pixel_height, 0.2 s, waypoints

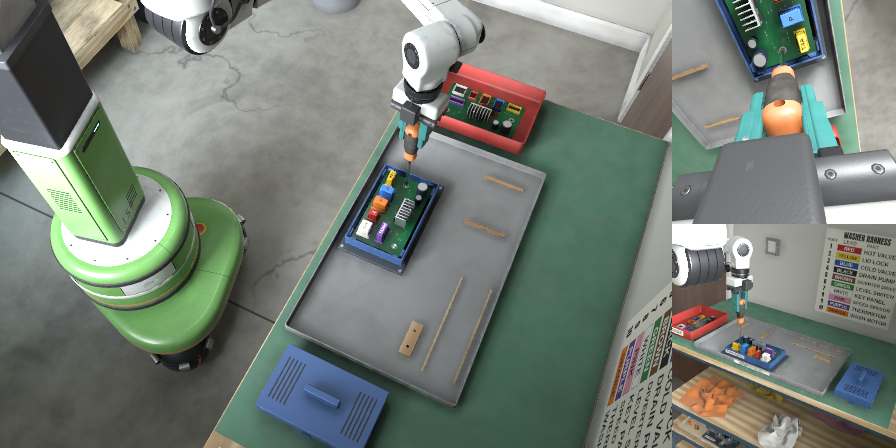R 149 988 785, -1 100 -3, -82 1 57, 31. Base. Camera 1187, -1 86 51, 100 1 0

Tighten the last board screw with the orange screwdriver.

R413135196501555500469 B500500500
